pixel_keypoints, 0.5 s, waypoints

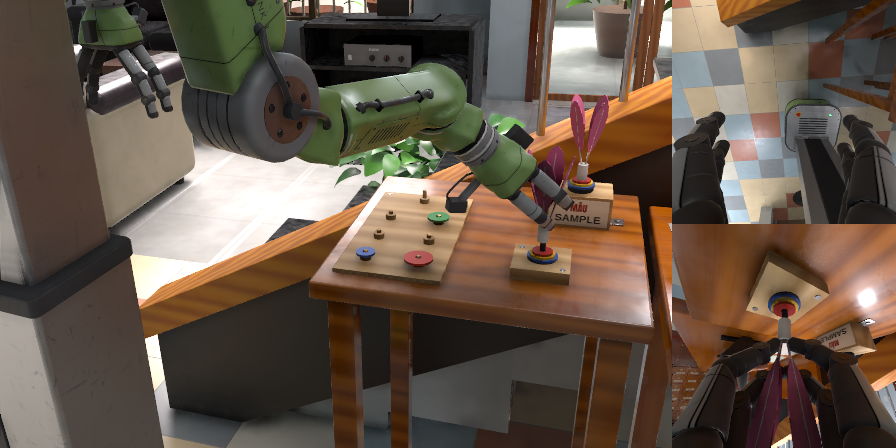R 301 -19 990, 74 52 43, -23 -40 89, 4, tips 18 -9 145, 18 11 145, -18 4 145, -18 -6 145. L -342 -192 1132, 4 91 41, 91 14 -38, 126, tips 18 74 147, 18 -74 147, -18 -74 147, -18 74 147. Base. Camera 498, -4 -91 -42

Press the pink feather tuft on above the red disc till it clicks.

R659420507716495508709487504t500524486i500466479m500466476r500533477 L273204500 B500500500
